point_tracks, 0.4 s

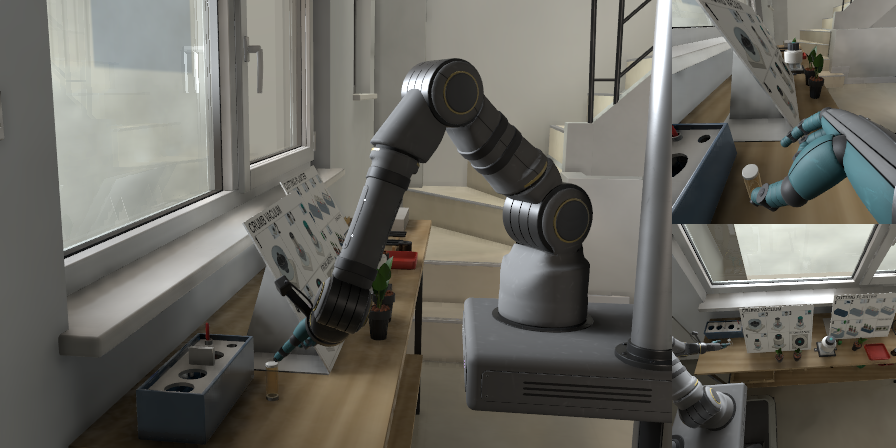R -67 194 1143, -64 61 47, 48 -16 86, 36, tips 13 5 105, 13 72 105, 5 36 62. Base. Camera 487, 0 -98 -18
0: (341.1, 304.6, 1.086)
1: (281.8, 353.4, 1.118)
2: (301.1, 342.4, 1.167)
3: (0.013, 0.005, 0.105)
4: (0.013, 0.072, 0.105)
5: (0.005, 0.036, 0.062)
base: (0.000, 0.000, 0.000)

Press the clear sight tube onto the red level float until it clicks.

0: (341.4, 311.7, 1.088)
1: (284.1, 358.8, 1.125)
2: (299.2, 350.1, 1.163)
3: (0.013, 0.014, 0.104)
4: (0.013, 0.063, 0.105)
5: (0.005, 0.036, 0.063)
